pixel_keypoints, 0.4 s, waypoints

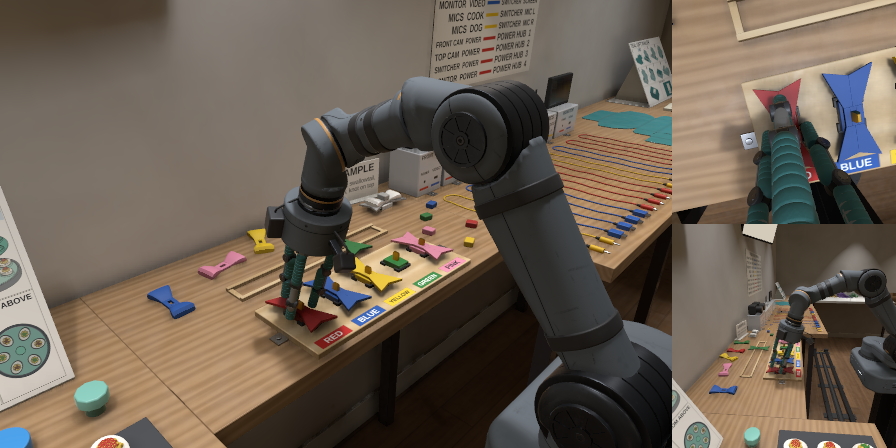R -65 126 867, -20 79 58, 28 -53 80, 40. Base. Camera 1383, 0 -91 -43

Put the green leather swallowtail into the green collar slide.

R475500498455601498469569498 B500501500
